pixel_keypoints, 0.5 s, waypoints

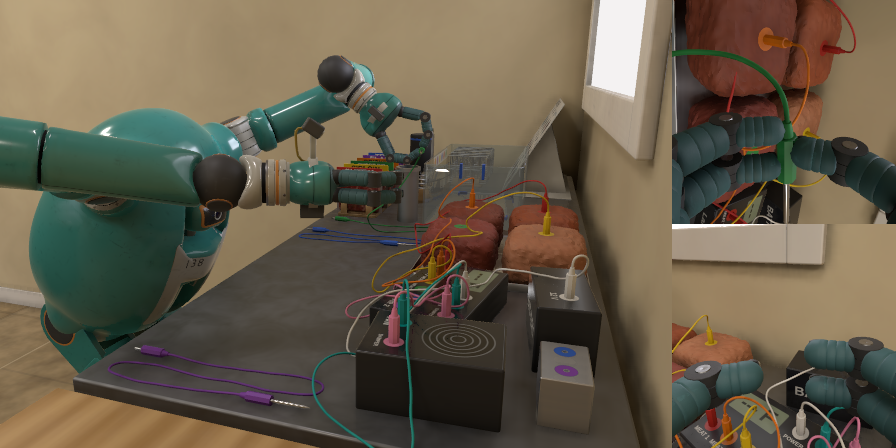R 85 -55 735, 99 -1 10, 10 21 -97, 22, tips 0 -20 129, 12 19 131, -12 19 131. L 172 -141 1095, 74 67 -5, 63 -71 -31, 3, tips 0 12 129, 12 -8 131, -12 -8 131. Base. Camera 346, -1 -97 -26

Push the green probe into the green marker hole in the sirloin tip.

R473437500559434497566440503t500499500i500500500m500500500 L541353492596390469593402474t500481486i500517489m500518489 B500500500
